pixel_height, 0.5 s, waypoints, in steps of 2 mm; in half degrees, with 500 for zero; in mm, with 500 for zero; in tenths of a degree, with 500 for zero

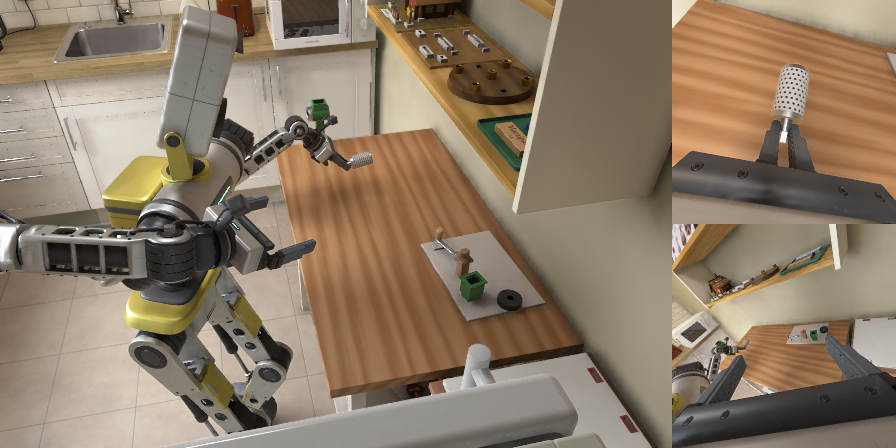R -97 562 719, 66 30 69, 67 20 -72, 110. L 10 952 1515, 69 71 12, 17 0 -99, 13. Base. Camera 1854, -1 62 79, 100 2 0

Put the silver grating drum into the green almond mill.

R283223646 L298129480500501492493
